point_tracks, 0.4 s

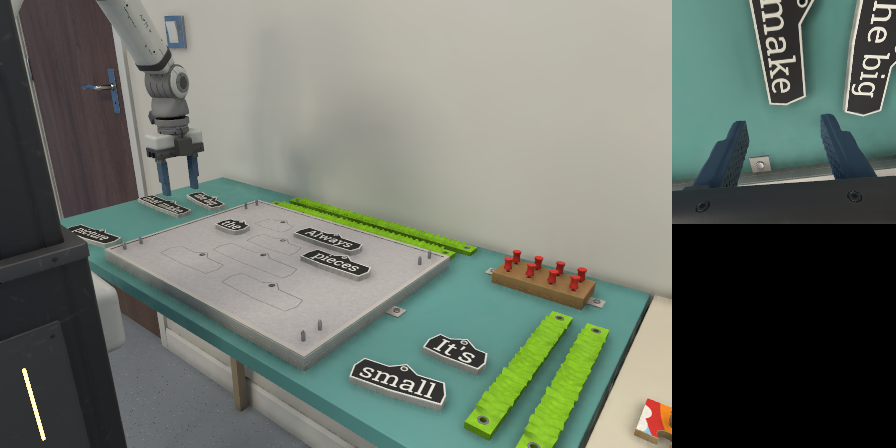R -345 -83 1081, 1 93 36, 68 -27 68, 57. Base. Camera 1183, 0 -93 -36
0: (172.6, 131.4, 1.037)
1: (163.6, 189.4, 1.055)
2: (194.8, 181.9, 1.107)
base: (0.000, 0.000, 0.000)

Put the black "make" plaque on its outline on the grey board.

0: (150.9, 131.9, 1.106)
1: (142.7, 186.3, 1.123)
2: (172.9, 179.3, 1.175)
base: (0.000, 0.000, -0.001)
